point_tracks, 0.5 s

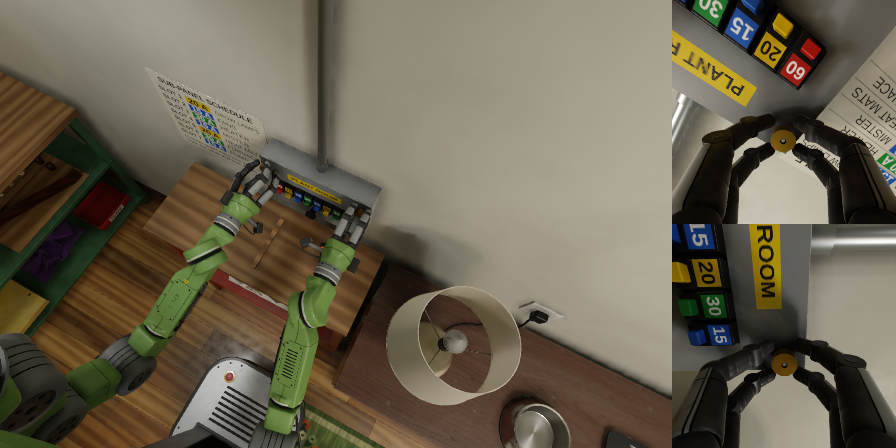R 56 -23 890, 46 -81 36, 3 -39 -92, 19, tips 18 -18 146, 18 18 147, -18 17 147, -18 -18 147. L -176 -133 927, 45 -82 36, -76 -14 63, 18, tips 18 17 147, 18 -17 147, -18 -18 147, -18 18 147. Base. Camera 1972, 4 -39 -92
0: (335.6, 256.1, 0.847)
1: (358.0, 216.7, 0.908)
2: (359.6, 209.8, 0.872)
3: (0.018, -0.018, 0.146)
4: (0.018, 0.018, 0.147)
5: (-0.018, 0.017, 0.147)
6: (-0.018, -0.018, 0.147)
10: (237.1, 207.9, 0.883)
11: (258.7, 168.6, 0.939)
12: (268.8, 169.4, 0.915)
13: (0.018, 0.017, 0.147)
14: (0.018, -0.017, 0.147)
15: (-0.018, -0.018, 0.147)
16: (-0.018, 0.018, 0.147)
base: (0.000, 0.000, 0.000)

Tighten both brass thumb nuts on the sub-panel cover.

0: (335.7, 256.2, 0.847)
1: (365.0, 217.8, 0.895)
2: (352.1, 208.5, 0.885)
4: (0.018, 0.017, 0.147)
5: (-0.018, 0.017, 0.146)
10: (236.9, 207.8, 0.883)
11: (265.6, 173.3, 0.944)
12: (261.6, 164.3, 0.909)
13: (0.018, 0.018, 0.147)
14: (0.018, -0.018, 0.147)
15: (-0.018, -0.017, 0.147)
